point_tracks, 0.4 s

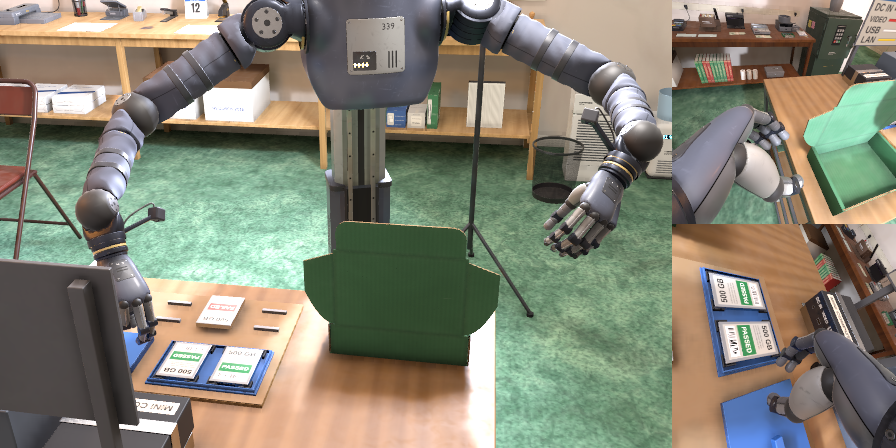R -352 186 1328, -4 88 47, 58 40 -71, 36, tips 15 22 124, 23 73 125, 6 73 125, -10 40 65, -21 39 59. L 373 15 1287, -64 62 45, 18 -44 88, 50, tips 15 -14 124, 21 -79 125, 4 -79 126, -12 -80 122, -27 -82 109. Camera 836, -2 -89 -45
0: (131.4, 269.9, 1.272)
1: (131.2, 319.8, 1.348)
2: (143.6, 335.6, 1.308)
3: (0.015, 0.022, 0.124)
4: (0.023, 0.073, 0.125)
5: (0.006, 0.073, 0.125)
6: (-0.010, 0.040, 0.065)
7: (-0.021, 0.039, 0.059)
10: (607.2, 186.7, 1.233)
11: (549.7, 222.6, 1.318)
12: (552.6, 241.0, 1.256)
13: (0.015, -0.014, 0.124)
14: (0.021, -0.079, 0.125)
15: (0.004, -0.079, 0.126)
16: (-0.012, -0.080, 0.122)
17: (-0.027, -0.082, 0.109)

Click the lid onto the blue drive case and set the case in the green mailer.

0: (106.2, 268.1, 1.280)
1: (115.2, 316.8, 1.360)
2: (115.5, 335.1, 1.311)
3: (0.015, 0.021, 0.124)
4: (0.023, 0.074, 0.125)
5: (0.006, 0.074, 0.125)
6: (-0.011, 0.040, 0.066)
7: (-0.021, 0.040, 0.059)
10: (607.2, 186.8, 1.233)
11: (549.7, 222.7, 1.318)
12: (552.7, 241.1, 1.256)
15: (0.004, -0.080, 0.125)
16: (-0.012, -0.079, 0.122)
